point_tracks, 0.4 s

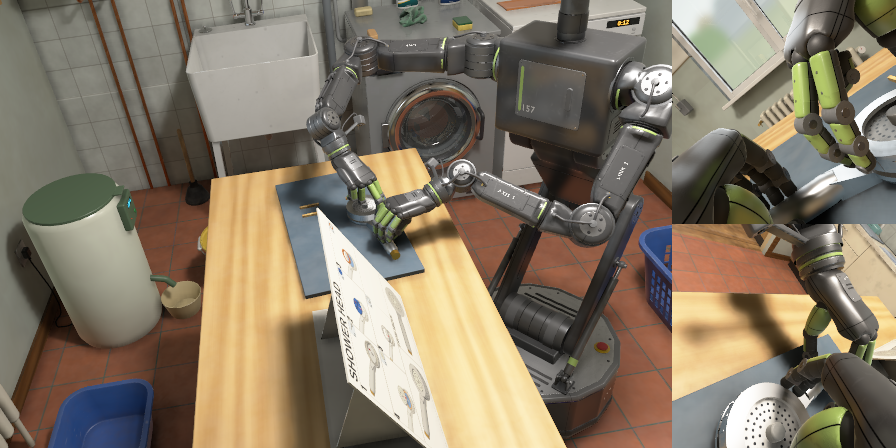R 72 -52 1518, 11 81 58, 67 37 -64, 91, tips 16 -7 124, 23 99 125, 6 100 125, -10 40 66, -21 39 59. L 117 24 1432, -38 82 43, 88 18 45, 19, tips 15 -28 124, 20 -62 125, 4 -62 125, -12 -60 122, -27 -58 110. Base. Camera 1766, -10 -81 -58
0: (359.7, 160.6, 1.448)
1: (348.3, 194.5, 1.553)
2: (379.6, 210.0, 1.482)
3: (0.016, -0.007, 0.124)
4: (0.023, 0.099, 0.125)
5: (0.006, 0.100, 0.125)
6: (-0.010, 0.040, 0.066)
7: (-0.021, 0.039, 0.059)
10: (406.2, 190.4, 1.381)
11: (391.1, 234.6, 1.440)
12: (377.3, 231.8, 1.423)
13: (0.015, -0.028, 0.124)
14: (0.020, -0.062, 0.125)
15: (0.004, -0.062, 0.125)
16: (-0.012, -0.060, 0.122)
17: (-0.027, -0.058, 0.110)
base: (0.000, 0.000, 0.000)

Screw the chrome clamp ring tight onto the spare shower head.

0: (359.5, 160.8, 1.449)
1: (351.7, 195.1, 1.551)
2: (376.1, 209.7, 1.486)
3: (0.015, -0.001, 0.126)
4: (0.024, 0.094, 0.126)
5: (0.007, 0.096, 0.125)
6: (-0.010, 0.040, 0.065)
7: (-0.021, 0.040, 0.058)
10: (406.2, 191.7, 1.382)
11: (388.6, 235.2, 1.439)
12: (380.1, 233.5, 1.428)
13: (0.018, -0.053, 0.116)
14: (0.021, -0.044, 0.119)
15: (0.004, -0.052, 0.120)
16: (-0.012, -0.057, 0.121)
